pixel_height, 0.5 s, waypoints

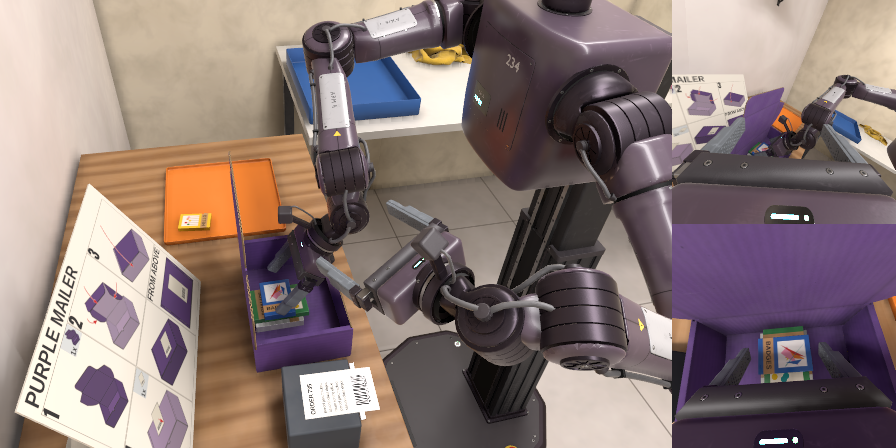R -81 745 677, -58 80 -13, -23 0 97, 98. L 48 451 494, -60 17 78, 73 -27 63, 110. Base. Camera 816, 2 65 76, 100 -3 0

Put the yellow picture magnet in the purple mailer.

R274237124500502501500 L361237366500500500500 B500500500
